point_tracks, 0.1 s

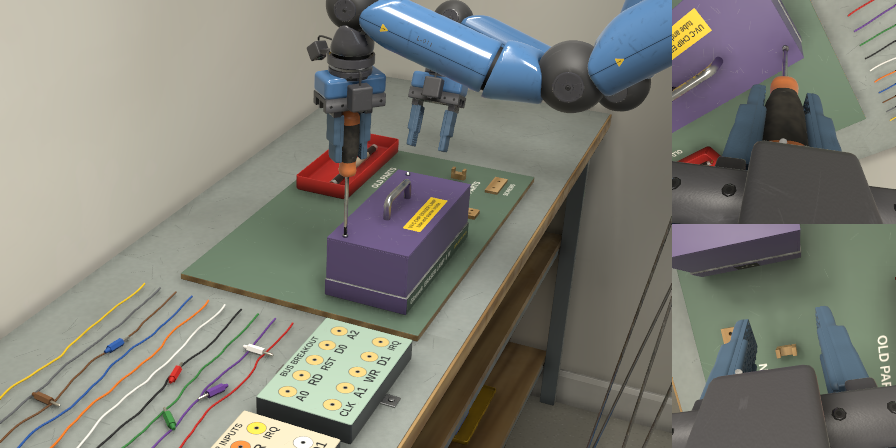R 168 -149 1924, -20 98 6, -91 -21 37, 50. L 18 -110 1580, -2 89 46, -92 16 -36, 30. Base. Camera 873, 2 -89 -45
0: (440.4, 76.3, 1.917)
1: (445.0, 144.7, 1.911)
2: (409.1, 137.9, 1.937)
10: (349.3, 73.0, 1.525)
11: (331.5, 151.8, 1.571)
12: (362.2, 147.3, 1.588)
base: (0.000, 0.000, 0.000)

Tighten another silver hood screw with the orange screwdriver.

0: (440.4, 76.4, 1.917)
1: (445.0, 144.8, 1.911)
2: (409.1, 138.0, 1.937)
10: (349.2, 75.5, 1.526)
11: (340.5, 152.7, 1.578)
12: (353.1, 151.3, 1.583)
